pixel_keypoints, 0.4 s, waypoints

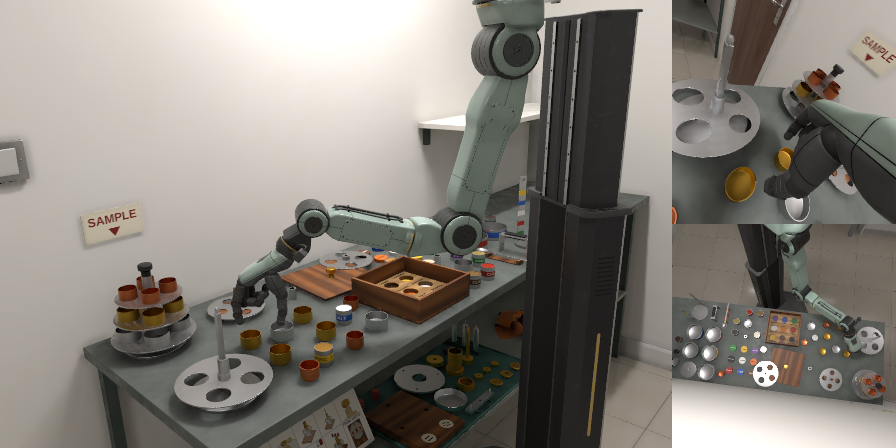R -173 215 1281, 2 97 23, -99 0 11, 49, tips 20 10 149, 20 104 150, 8 53 89, -14 49 79. Camera 657, -4 -96 -28

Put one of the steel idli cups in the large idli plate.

R440572548461633569430634567t500499500i500501500m500500500r500500500
